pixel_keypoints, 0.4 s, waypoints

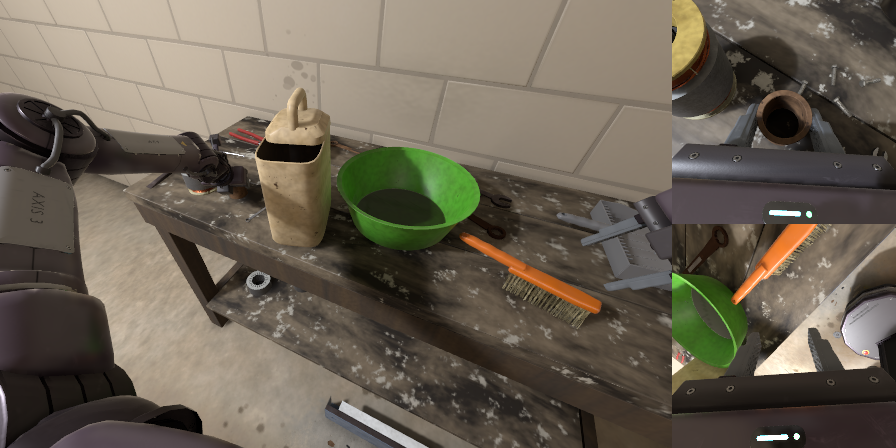R 379 53 406, -23 40 89, 19 91 -36, 55. L -304 -119 879, -3 8 100, 100 -4 4, 56. Head 26 43. Camera 1408, 0 -73 -68

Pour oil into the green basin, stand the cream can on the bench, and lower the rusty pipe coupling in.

R875506502 L380410447407428453384430455
